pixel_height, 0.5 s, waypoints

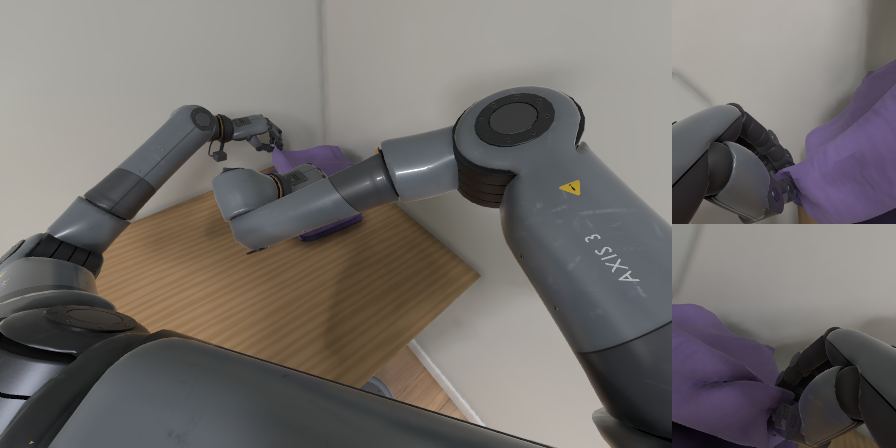R -58 395 404, 17 92 35, 71 -36 60, 2, tips 15 43 121, 25 61 125, 6 62 125, -13 54 121. L -184 390 593, 31 89 35, -75 45 -48, 0, tips 17 -43 122, 25 -59 125, 6 -60 125, -13 -52 121. Base. Head 14 52. Camera 519, 0 79 61, 100 0 0

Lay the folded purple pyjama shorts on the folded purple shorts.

R305203098501499502498t508530483i498477490m500487494r500500500 L269157102499501497499t506468481i498524489m500513494r500500500 B500500500 E500500
